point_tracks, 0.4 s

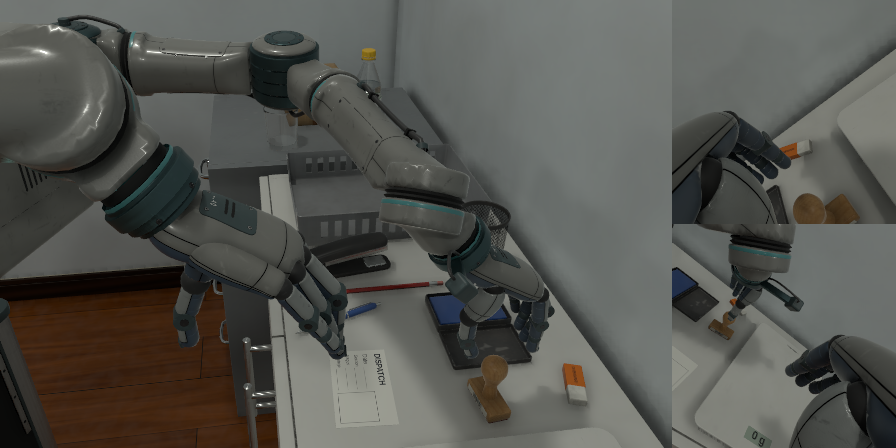R -59 82 467, 0 85 53, 100 -4 8, 93, tips 15 -10 122, 21 103 119, 4 105 123, -13 105 119, -28 102 98. L 190 136 673, 0 85 52, -98 11 -18, 56, tips 15 -12 122, 21 -83 123, 4 -83 123, -12 -84 120, -27 -85 106. Camera 1378, 1 -85 -53
0: (250.2, 194.9, 0.404)
1: (188.8, 330.9, 0.463)
2: (332.0, 322.7, 0.472)
3: (0.015, -0.010, 0.122)
4: (0.021, 0.103, 0.119)
5: (0.004, 0.105, 0.123)
6: (-0.013, 0.105, 0.119)
7: (-0.028, 0.102, 0.098)
10: (518.6, 255.7, 0.610)
11: (469.8, 346.8, 0.666)
12: (531.8, 337.3, 0.679)
13: (0.015, -0.012, 0.122)
14: (0.021, -0.083, 0.123)
15: (0.004, -0.083, 0.123)
16: (-0.012, -0.084, 0.120)
17: (-0.027, -0.085, 0.106)

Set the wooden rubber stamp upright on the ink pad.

0: (250.4, 194.9, 0.404)
1: (188.9, 330.9, 0.463)
2: (332.1, 322.8, 0.472)
10: (514.9, 272.2, 0.626)
11: (471.6, 359.2, 0.683)
12: (524.4, 350.9, 0.695)
13: (0.015, -0.018, 0.122)
14: (0.021, -0.080, 0.123)
15: (0.004, -0.078, 0.123)
16: (-0.012, -0.077, 0.120)
17: (-0.027, -0.081, 0.107)
